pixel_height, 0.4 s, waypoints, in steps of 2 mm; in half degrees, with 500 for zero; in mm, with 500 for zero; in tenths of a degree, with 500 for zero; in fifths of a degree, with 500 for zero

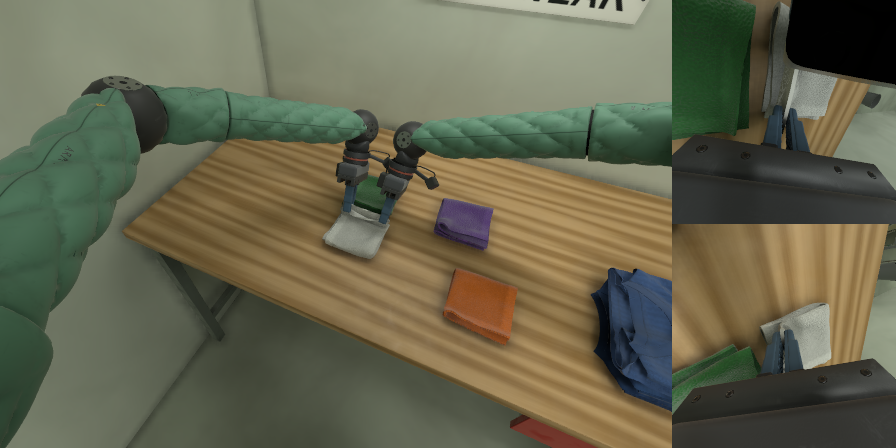R 125 640 581, -26 88 -40, -36 -48 -80, 4. L 33 641 624, -14 88 -46, -39 -47 -79, 7. Base. Head 0 48. Camera 1491, 0 75 66, 100 0 0

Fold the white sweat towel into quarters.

R383219421497500501496 L348207421497500501500 B500500500
